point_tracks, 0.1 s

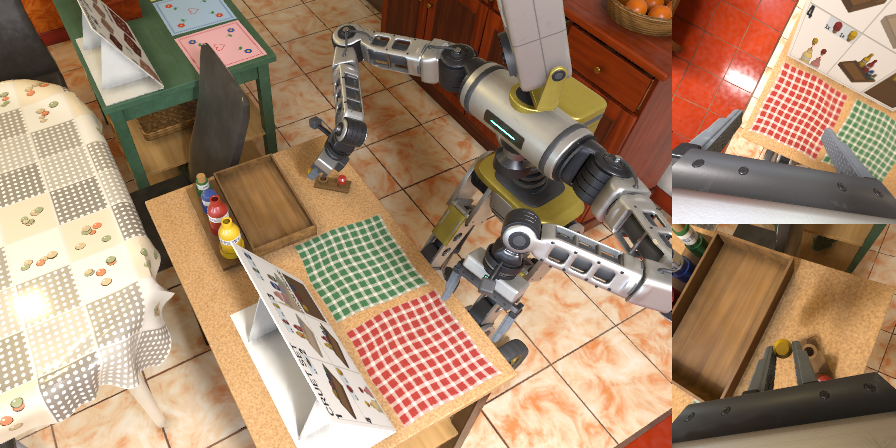R -56 -141 1523, -45 37 81, 43 -70 56, 23. L 259 171 1079, -25 77 59, -68 -58 46, 110. Base. Camera 1181, 0 -63 -78
0: (334.2, 149.2, 1.426)
1: (310.4, 175.9, 1.511)
2: (317.7, 165.4, 1.536)
10: (497.8, 267.5, 1.009)
11: (444.9, 291.5, 1.109)
12: (498.8, 335.8, 1.050)
base: (0.000, 0.000, 0.000)

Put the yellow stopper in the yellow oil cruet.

0: (321.5, 152.2, 1.394)
1: (298.2, 180.1, 1.477)
2: (302.8, 171.2, 1.497)
10: (497.8, 267.7, 1.009)
11: (444.9, 291.6, 1.109)
12: (498.8, 335.9, 1.050)
